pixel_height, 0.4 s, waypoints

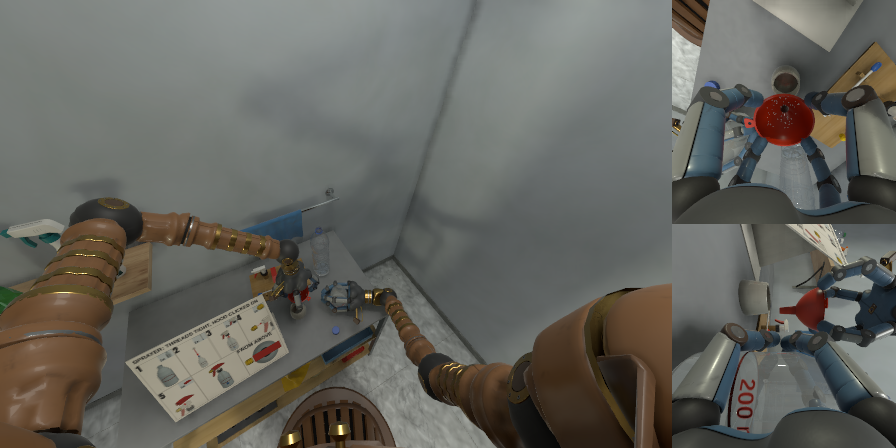R -51 953 447, -100 1 5, 3 -71 71, 11, tips 0 -21 176, 9 -2 175, -2 10 176, -27 1 175. L -157 876 425, 1 100 0, -97 1 -24, 84, tips 0 52 178, 53 0 178, 0 -52 178, -52 0 178. Base. Camera 1038, 0 74 68, 100 0 0

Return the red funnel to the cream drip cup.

R323294084500500501489t500503500i494502496m502492496r503499499 L296292154500498501485t500494498i490500497m500510497r510500497 B500500500
